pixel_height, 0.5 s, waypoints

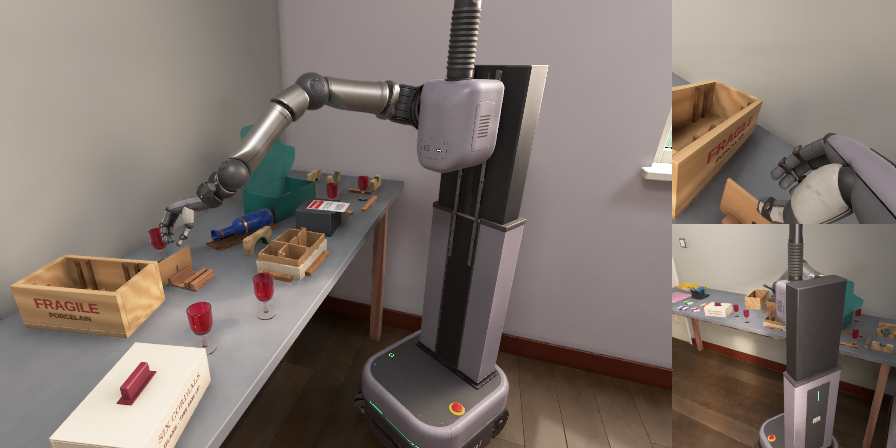R -371 369 782, -23 86 -45, -96 -12 26, 19, tips 13 24 104, 17 55 105, 3 55 105, -11 56 102. Base. Camera 468, 0 39 92, 100 0 0

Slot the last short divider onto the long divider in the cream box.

R173245083500500500499t500500500i500500500m500501500r500499500 B500500500
